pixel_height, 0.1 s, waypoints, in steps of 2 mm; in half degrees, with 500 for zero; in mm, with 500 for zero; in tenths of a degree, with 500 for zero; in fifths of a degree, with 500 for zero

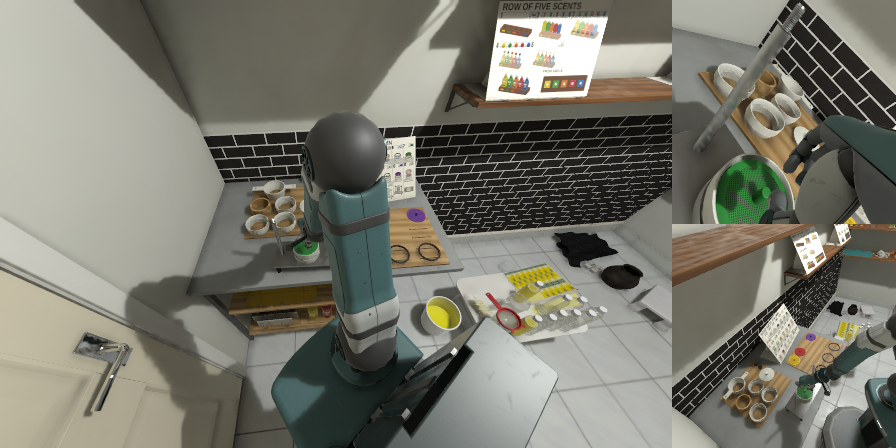R -112 666 508, -4 100 7, -35 -8 93, 12, tips 17 28 107, 17 67 108, 6 43 74. Base. Head -39 49. Camera 1598, 0 75 66, 100 0 0

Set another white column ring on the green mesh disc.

R304237470500500500510t499488502i499512500m500500500 B501500500 E502501
